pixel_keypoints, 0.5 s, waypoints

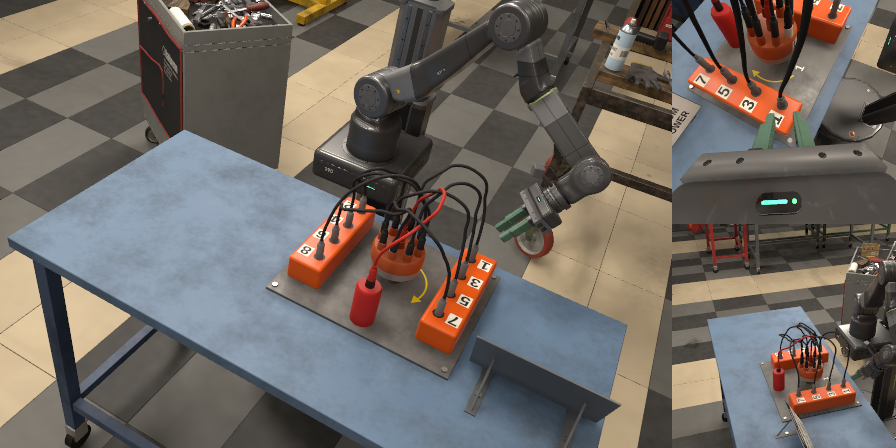R 381 17 1471, -74 55 39, -6 -63 77, 25. Base. Camera 1028, 14 -77 -62

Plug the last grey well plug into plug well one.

R725365488696442481677410494 B500500500
